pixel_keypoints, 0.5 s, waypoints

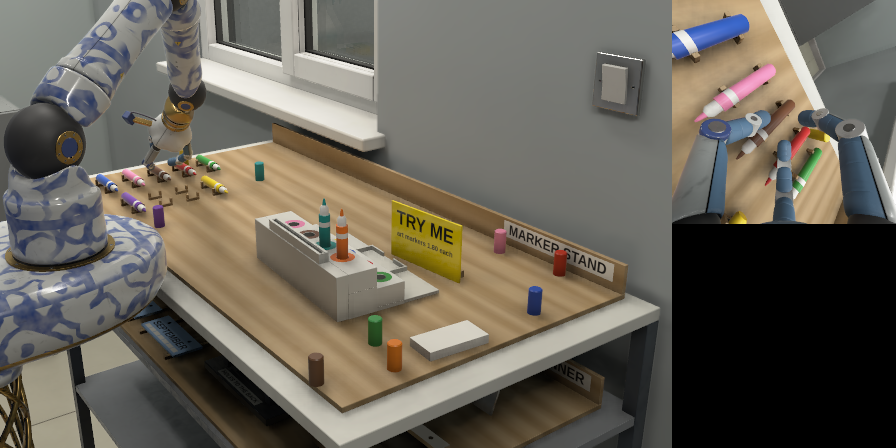R -389 -146 1883, -39 45 80, 50 -63 59, 38, tips 0 -26 147, 23 14 146, -23 14 146. Base. Camera 612, -2 -93 -37

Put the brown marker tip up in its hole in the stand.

R336364503317418504331399502t500505500i497498500m503498500 B500500500
